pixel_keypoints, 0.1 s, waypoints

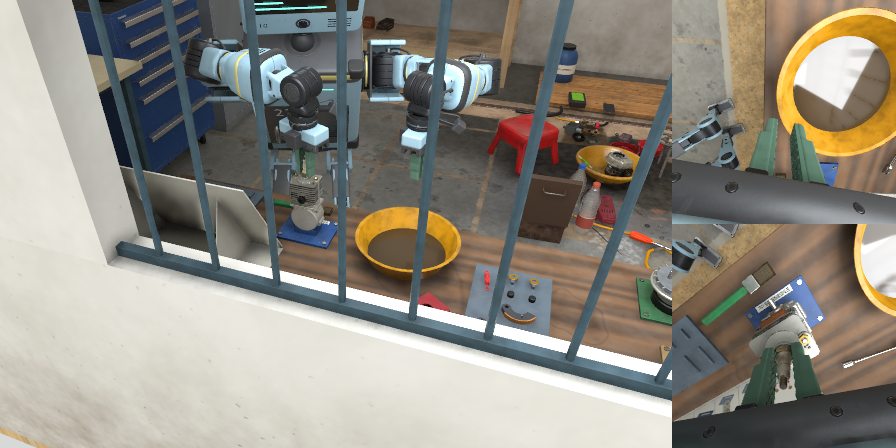R -71 -128 1279, 1 79 62, 76 39 -51, 18. L 193 -123 1293, 1 81 59, -49 52 -70, 16. Base. Camera 846, -1 -80 -60

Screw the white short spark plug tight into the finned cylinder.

R468350500464412504475425494 L583354500576427500582417500 B500500500
